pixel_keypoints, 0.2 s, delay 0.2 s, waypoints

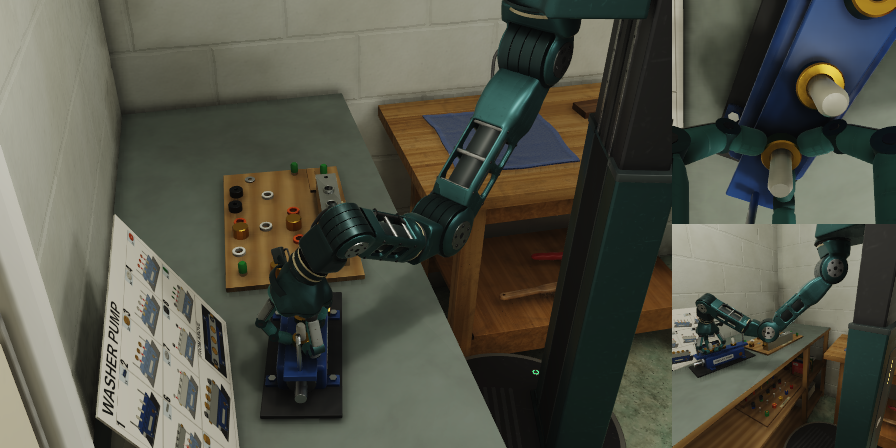R -53 195 1217, 1 81 58, 100 4 -8, 26, tips 0 -24 136, 18 10 137, -17 10 137. Base. Camera 934, -2 -82 -57

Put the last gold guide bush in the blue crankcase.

R461566485446652486483655485t500492501i508505499m491505499 B500500500
